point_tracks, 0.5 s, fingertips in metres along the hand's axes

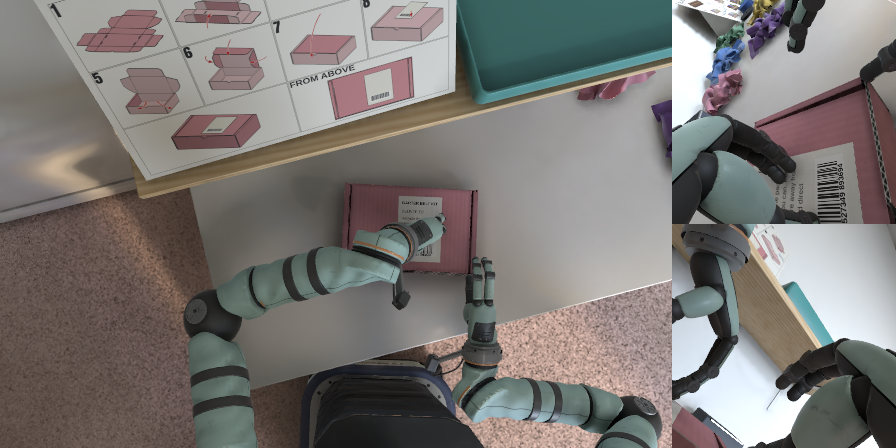R 231 82 1067, 0 -85 52, 7 -52 -85, 51, tips 13 8 105, 18 72 105, 3 72 105. L 145 23 1097, -1 9 100, -84 53 -6, 35, tips 12 -16 105, 18 -64 106, 4 -64 107. Base. Camera 1184, 0 -9 -100
0: (481.9, 340.2, 1.005)
1: (468.1, 281.4, 1.097)
2: (478.8, 262.0, 1.037)
3 thumb: (0.013, 0.008, 0.105)
4 index: (0.018, 0.072, 0.105)
5 middle: (0.003, 0.072, 0.105)
10: (430.5, 230.5, 0.978)
11: (406.1, 244.7, 1.096)
12: (433.0, 227.6, 1.099)
13 thumb: (0.012, -0.016, 0.105)
14 index: (0.018, -0.064, 0.106)
15 middle: (0.004, -0.064, 0.107)
base: (0.000, 0.000, 0.000)

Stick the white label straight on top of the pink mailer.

0: (534.7, 333.3, 0.996)
1: (514.9, 277.2, 1.097)
2: (532.4, 251.9, 1.020)
3 thumb: (0.013, -0.003, 0.105)
4 index: (0.018, 0.080, 0.105)
5 middle: (0.003, 0.080, 0.105)
10: (428.8, 237.8, 0.992)
11: (405.4, 250.7, 1.110)
12: (430.9, 235.9, 1.113)
13 thumb: (0.013, -0.018, 0.104)
14 index: (0.017, -0.061, 0.105)
15 middle: (0.004, -0.061, 0.105)
